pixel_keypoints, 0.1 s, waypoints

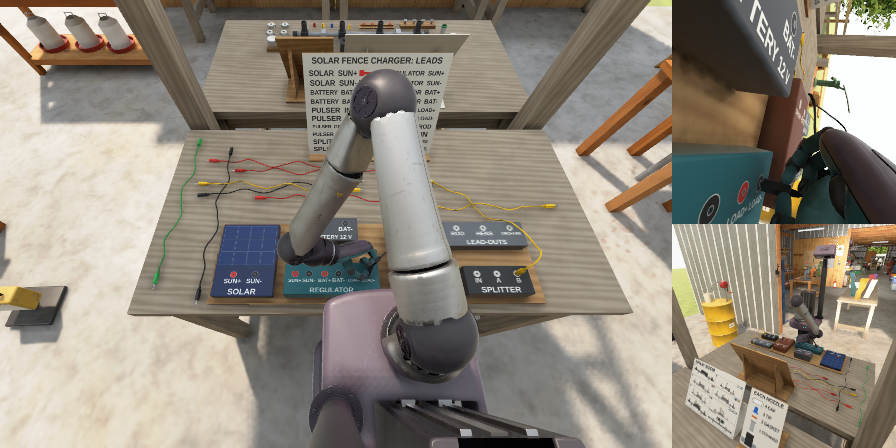R 96 129 744, 60 73 31, 64 -68 36, 1, tips 16 34 106, 19 57 107, 6 43 69, -10 41 62, -21 40 56. Base. Head 0 62. Camera 1642, 0 -47 -88

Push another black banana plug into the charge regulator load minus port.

R508524509533575512536570508t503511495i502488494m500500500r500500500l500500499 B500500500 E501499
